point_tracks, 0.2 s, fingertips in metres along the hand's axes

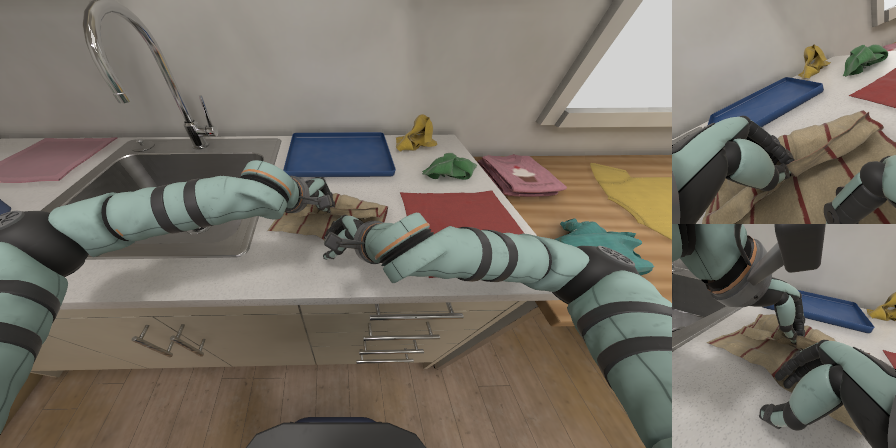R -14 44 452, -57 51 64, 10 -73 68, 32, tips 13 17 105, 18 61 106, 2 63 106. L -12 -33 511, 43 55 72, -9 82 -57, 0, tips 6 -42 101, 17 -39 103, 4 -48 107. Base. Head 0 35. Camera 1293, 0 -68 -73
0: (367.6, 212.3, 0.375)
1: (326.4, 255.4, 0.434)
2: (329.6, 234.8, 0.469)
3 thumb: (0.013, 0.017, 0.105)
4 index: (0.018, 0.061, 0.106)
5 middle: (0.002, 0.063, 0.106)
10: (301.6, 170.7, 0.425)
11: (329.5, 211.8, 0.505)
12: (330.3, 205.0, 0.517)
13 thumb: (0.006, -0.042, 0.101)
14 index: (0.017, -0.039, 0.103)
15 middle: (0.004, -0.048, 0.107)
base: (0.000, 0.000, 0.000)
head: (0.000, 0.611)

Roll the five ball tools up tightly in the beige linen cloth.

0: (368.2, 209.1, 0.368)
1: (326.3, 253.5, 0.427)
2: (329.5, 232.6, 0.463)
4 index: (0.018, 0.062, 0.106)
5 middle: (0.003, 0.062, 0.105)
10: (300.6, 163.6, 0.419)
11: (329.3, 207.4, 0.496)
12: (330.4, 200.7, 0.508)
13 thumb: (0.014, -0.049, 0.099)
14 index: (0.017, -0.037, 0.102)
15 middle: (0.004, -0.040, 0.103)
